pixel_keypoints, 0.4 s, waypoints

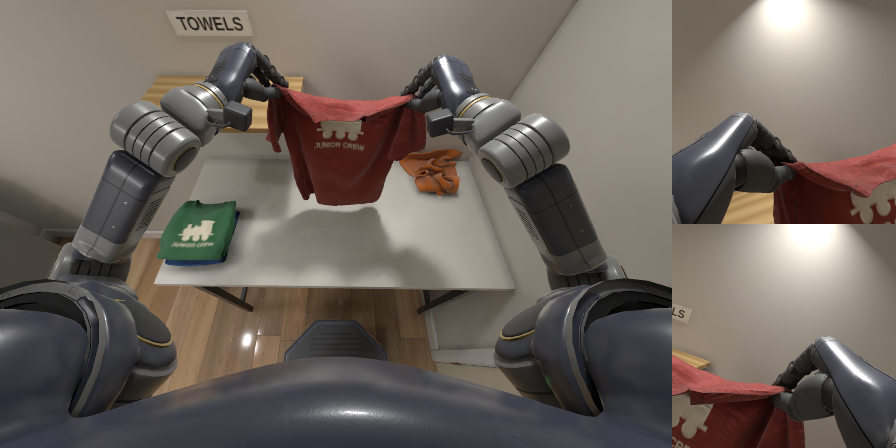R 140 -247 432, -39 -23 89, 5 -97 -23, 0, tips 15 38 125, 21 50 125, 7 48 126, -13 47 122, -28 49 109. L -105 -256 418, 48 -22 85, -3 96 26, 0, tips 14 -41 125, 22 -51 126, 5 -51 126, -13 -47 121, -28 -49 109. Base. Head 0 60. Camera 694, 0 -50 -87

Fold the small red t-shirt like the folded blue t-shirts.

R628262470574309483574291481t503531486i498482492m498491495r500500500l500501500 L385260515442308512443290512t505469485i496518491m500508496r500500500l500499500 B500500500 E500499
